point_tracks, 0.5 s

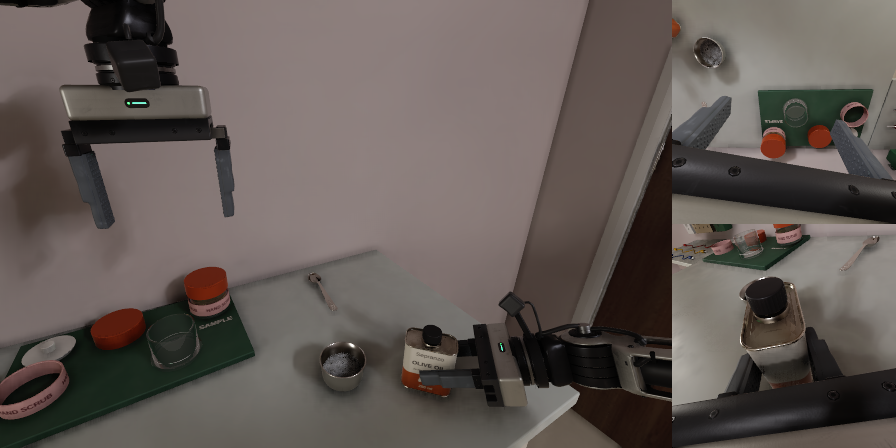R 146 218 483, -90 21 38, 29 -36 89, 44. L -179 -16 331, 0 92 39, -96 11 -25, 110. Base. Camera 426, 0 -92 -38
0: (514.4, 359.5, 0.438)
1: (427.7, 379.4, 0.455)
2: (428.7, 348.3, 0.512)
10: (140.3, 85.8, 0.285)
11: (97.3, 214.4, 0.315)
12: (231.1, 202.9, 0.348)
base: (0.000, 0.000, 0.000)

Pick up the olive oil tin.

0: (496.7, 325.3, 0.418)
1: (410.9, 356.3, 0.421)
2: (407.0, 328.8, 0.470)
10: (224.9, 132.6, 0.283)
11: (196.8, 250.7, 0.327)
12: (282.9, 247.7, 0.333)
